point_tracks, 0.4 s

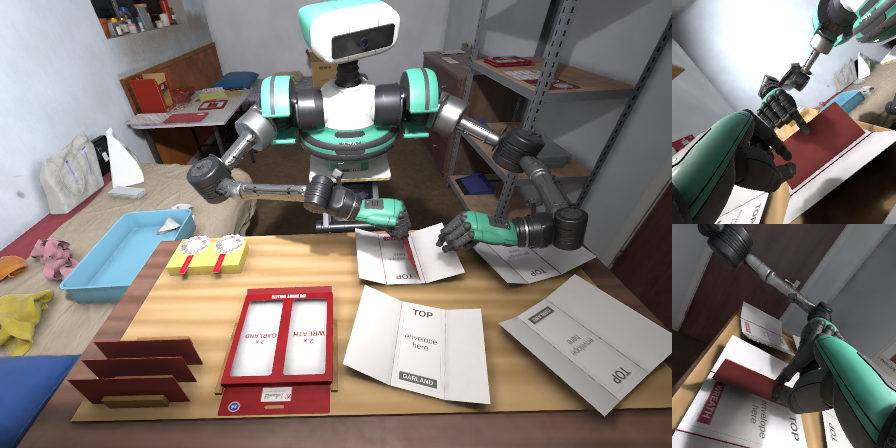R 155 24 712, 52 67 53, 85 -33 -41, 0, tips 15 38 125, 16 54 126, 6 45 63, -10 43 56, -22 42 51. L 238 46 667, -58 55 60, 78 58 22, 0, tips 15 -38 124, 16 -55 125, 6 -43 75, -10 -40 66, -22 -39 60. Base. Camera 542, -5 -80 -60
0: (378.6, 196.4, 0.648)
1: (397.2, 234.8, 0.716)
2: (405.2, 232.0, 0.708)
3: (0.015, 0.038, 0.125)
4: (0.016, 0.054, 0.126)
5: (0.006, 0.045, 0.063)
6: (-0.010, 0.043, 0.056)
7: (-0.022, 0.042, 0.051)
10: (492.5, 212.9, 0.595)
11: (446.9, 246.6, 0.670)
12: (440.5, 241.4, 0.665)
13: (0.015, -0.038, 0.124)
14: (0.016, -0.055, 0.125)
15: (0.006, -0.043, 0.075)
16: (-0.010, -0.040, 0.066)
17: (-0.022, -0.039, 0.060)
base: (0.000, 0.000, 0.000)

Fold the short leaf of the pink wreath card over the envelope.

0: (378.6, 196.4, 0.648)
1: (393.8, 235.9, 0.719)
2: (408.7, 230.9, 0.704)
3: (0.015, 0.025, 0.124)
4: (0.015, 0.068, 0.125)
5: (0.006, 0.044, 0.070)
6: (-0.010, 0.040, 0.063)
7: (-0.021, 0.039, 0.057)
13: (0.015, -0.038, 0.125)
14: (0.016, -0.056, 0.125)
16: (-0.009, -0.040, 0.066)
17: (-0.021, -0.039, 0.060)
